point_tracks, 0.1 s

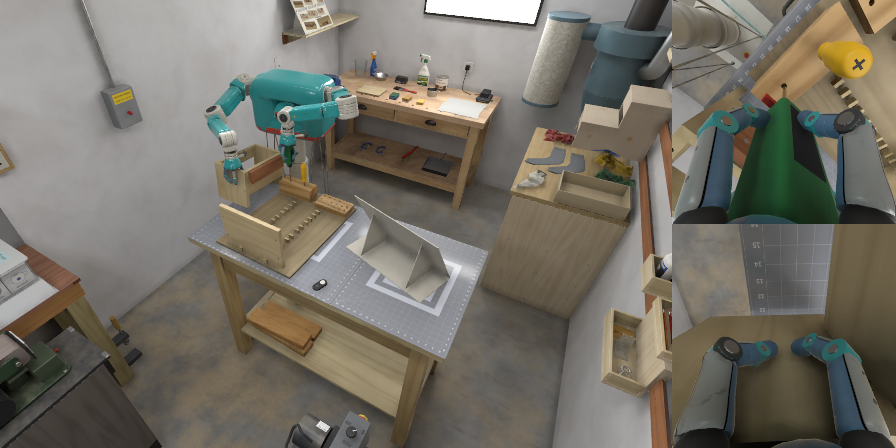R -487 -210 1842, 0 81 59, 24 57 -79, 21, tips 0 -17 121, 18 0 122, 0 18 123, -19 0 122. L -234 -334 1884, -3 78 63, 88 32 -35, 35, tips 0 25 121, 25 0 122, 0 -23 121, -23 0 121. Base. Camera 2123, 0 -77 -63
0: (230.5, 157.1, 1.772)
1: (234.4, 177.6, 1.858)
2: (234.6, 181.7, 1.826)
3: (0.000, -0.017, 0.121)
4: (0.018, 0.000, 0.122)
5: (0.000, 0.018, 0.123)
6: (-0.019, 0.000, 0.122)
10: (286.6, 133.1, 1.808)
11: (292.3, 157.0, 1.874)
12: (283.1, 154.1, 1.893)
13: (0.000, 0.025, 0.121)
14: (0.025, 0.000, 0.122)
15: (0.000, -0.023, 0.121)
16: (-0.023, 0.000, 0.121)
base: (0.000, 0.000, 0.000)

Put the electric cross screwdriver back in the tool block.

0: (230.1, 156.5, 1.769)
1: (234.5, 177.7, 1.851)
2: (234.6, 180.3, 1.831)
3: (0.001, 0.015, 0.093)
4: (-0.023, -0.005, 0.078)
5: (0.004, -0.013, 0.103)
6: (0.017, -0.008, 0.096)
10: (286.8, 133.7, 1.812)
11: (291.3, 157.2, 1.880)
12: (284.5, 155.1, 1.894)
13: (0.000, -0.006, 0.101)
14: (-0.017, 0.000, 0.089)
15: (0.000, 0.016, 0.090)
16: (0.016, 0.000, 0.089)
